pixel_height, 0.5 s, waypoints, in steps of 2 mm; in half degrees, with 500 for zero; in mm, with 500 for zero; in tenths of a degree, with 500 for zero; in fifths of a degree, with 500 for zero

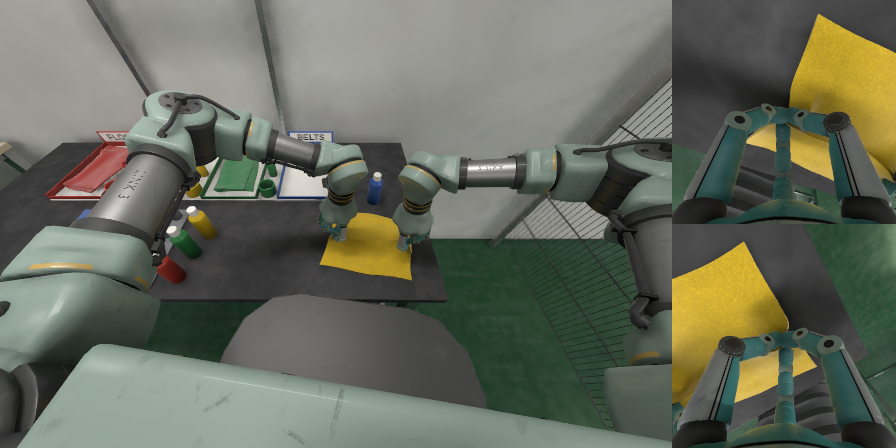R 197 525 341, 10 99 -1, 37 -5 -93, 2, tips 0 -9 144, 6 -1 141, -8 8 143. L -5 524 374, -10 99 2, 62 5 78, 2, tips 0 10 144, 6 2 141, -8 -6 143. Base. Head 8 52. Camera 1384, 0 79 61, 100 0 0

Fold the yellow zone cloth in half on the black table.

R411232456500506500501t500515491i484496490m519487487 L333219456500506500501t500486492i483504489m519513487 B500500500
